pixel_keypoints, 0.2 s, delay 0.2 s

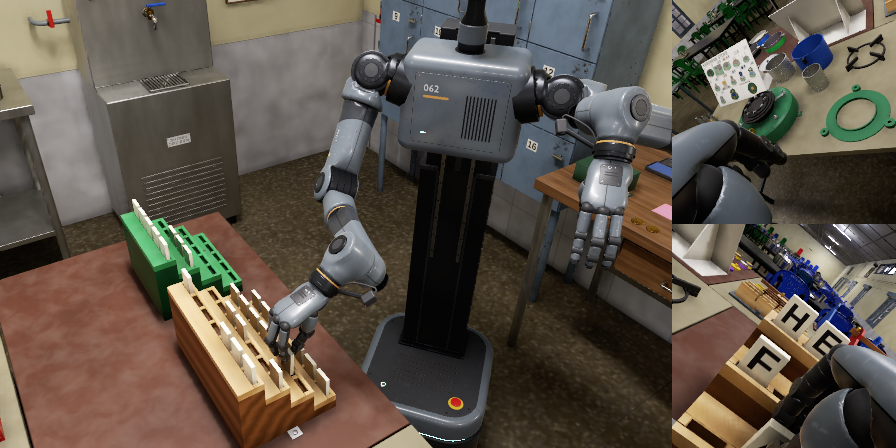R -92 245 1123, -23 88 41, -80 8 -60, 2, tips 16 36 123, 24 55 125, 6 55 124, -13 40 65. L 422 24 1002, -1 83 56, 32 -53 79, 96, tips 17 13 122, 29 -106 123, 6 -107 125, -18 -107 121. Camera 954, 1 -83 -56

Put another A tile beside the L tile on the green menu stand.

R452569497443647496436649499t506537481i498480491m500485491r500500496 L763428500
